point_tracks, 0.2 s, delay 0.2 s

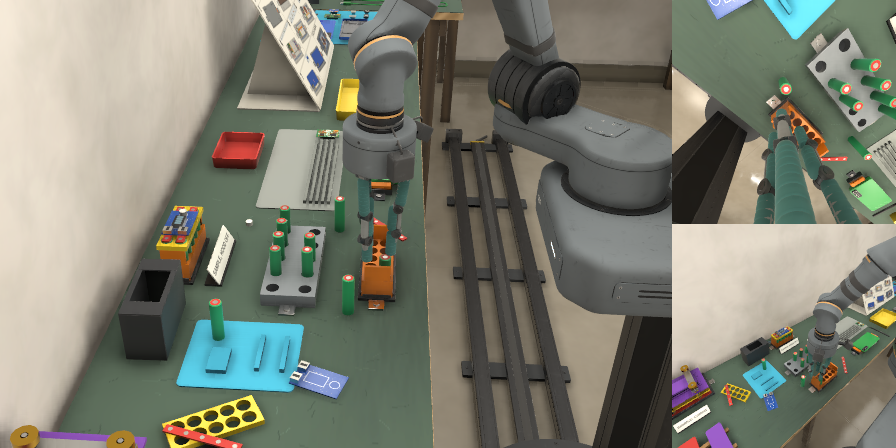R 58 32 1179, 0 84 54, -100 -4 6, 30. Base. Camera 762, 0 -84 -54
0: (377.0, 173.4, 1.115)
1: (391.2, 245.2, 1.177)
2: (357.6, 243.6, 1.181)
base: (0.000, 0.000, 0.000)

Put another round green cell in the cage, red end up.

0: (348.2, 186.3, 1.088)
1: (365.0, 258.8, 1.151)
2: (330.7, 257.4, 1.155)
